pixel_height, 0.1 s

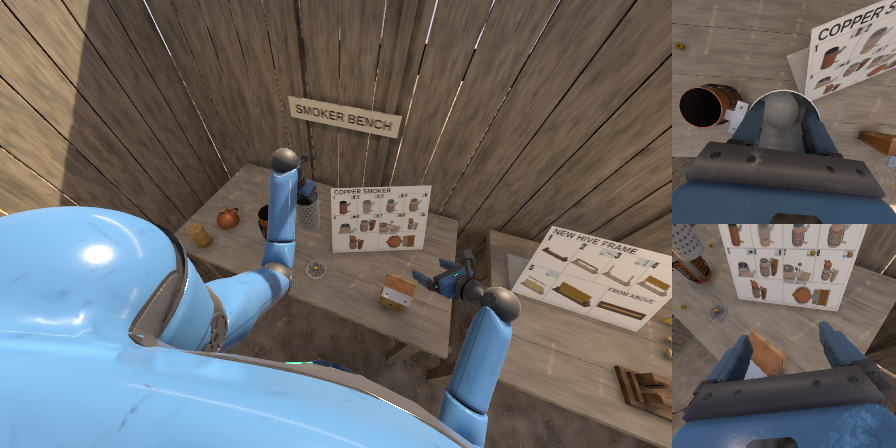R 297 648 321, -30 64 70, 92 0 39, 94. L -104 593 576, 16 94 29, 88 0 -48, 53. Base. Head 23 52. Camera 903, 0 79 61, 100 0 0

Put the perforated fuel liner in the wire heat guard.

R429268256 L291193316500488501510 B500500500
